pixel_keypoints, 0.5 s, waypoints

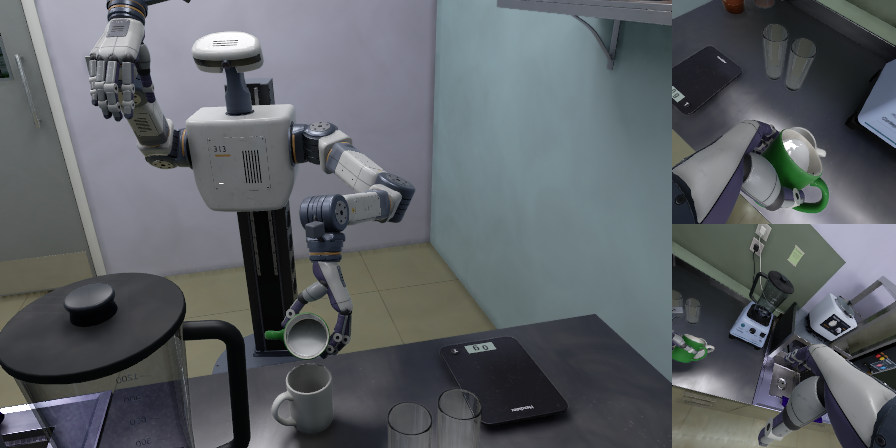R -338 -206 916, 5 90 42, -5 43 -90, 96, tips 15 -12 123, 21 106 124, 4 106 125, -13 107 122, -28 104 102. L -51 200 956, -58 81 5, -80 -58 13, 70, tips 15 -5 125, 21 -90 126, 4 -90 125, -13 -91 122, -28 -86 109. Camera 733, -5 -90 -42

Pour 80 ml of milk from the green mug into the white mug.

R288209501 L509587485454646495488684504t503458492i500524499m501513499r501506500l500501500
